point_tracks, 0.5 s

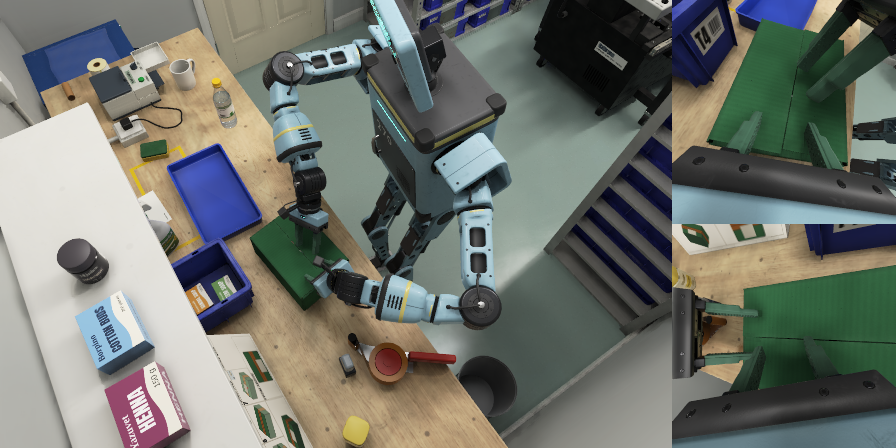R -84 64 1401, -6 87 49, -77 -35 53, 54. L -53 136 1388, -46 -12 88, 75 -58 31, 60. Base. Camera 1398, -2 -49 -87
0: (307.7, 208.7, 1.342)
1: (316.0, 249.5, 1.381)
2: (297.2, 240.2, 1.420)
10: (335.6, 278.8, 1.282)
11: (327.1, 261.3, 1.400)
12: (306.1, 278.1, 1.375)
base: (0.000, 0.000, 0.000)

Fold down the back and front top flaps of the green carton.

0: (312.4, 204.1, 1.385)
1: (316.7, 249.7, 1.391)
2: (281.5, 234.0, 1.422)
10: (336.2, 279.7, 1.291)
11: (328.4, 262.6, 1.410)
12: (307.5, 279.4, 1.385)
